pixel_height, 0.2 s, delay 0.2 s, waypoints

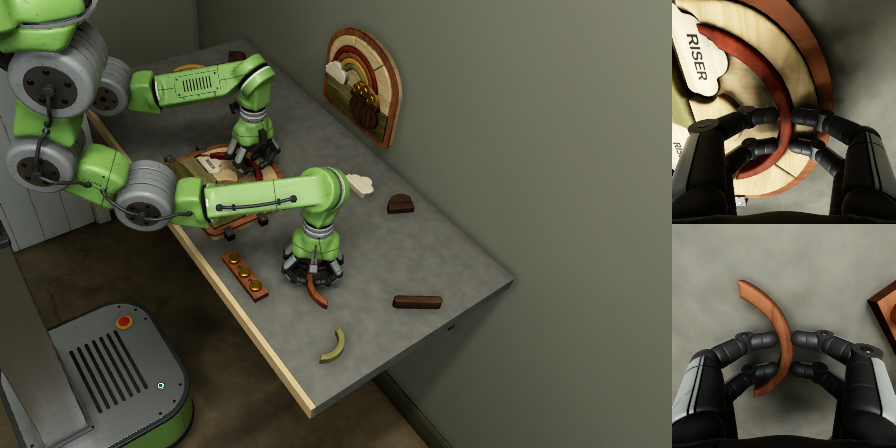R 50 974 776, -1 100 0, -100 -1 3, 11, tips 18 -13 131, 18 15 131, -18 14 130, -18 -14 131. L -101 963 1096, 0 100 0, 80 0 60, 10, tips 18 13 130, 18 -13 131, -18 -13 131, -18 13 131. Base. Camera 984, 8 72 69, 99 -10 0

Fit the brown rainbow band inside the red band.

R310277010500500500489t500502498i500493497m500494497r500507497 L253166020500500500490t500494497i500511494m500511494r500489494 B500500500
